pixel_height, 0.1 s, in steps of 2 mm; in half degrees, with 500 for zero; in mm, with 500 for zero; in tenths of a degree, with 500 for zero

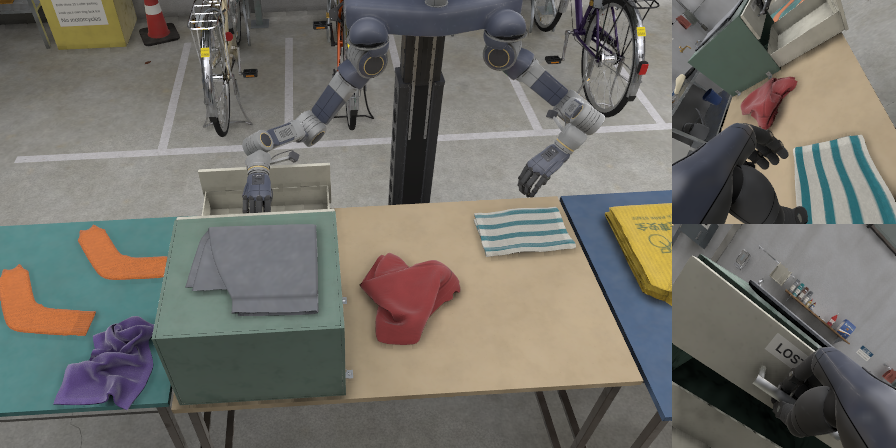R -218 1165 1165, 4 85 -53, 6 -53 -85, 0, tips 15 44 123, 21 51 125, 3 46 123, -13 50 121, -28 58 110. L 555 1179 1322, 0 100 1, 91 0 42, 60, tips 15 -10 125, 21 -84 126, 4 -84 125, -12 -86 122, -28 -87 109. Base. Camera 2181, -2 71 70, 100 2 0

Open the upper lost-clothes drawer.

R265220509500501500500t507536477i498477487m502494496r501494497l501495499 L533184501500500500501t500500500i500500500m500500500r500500500l500499500 B500500500
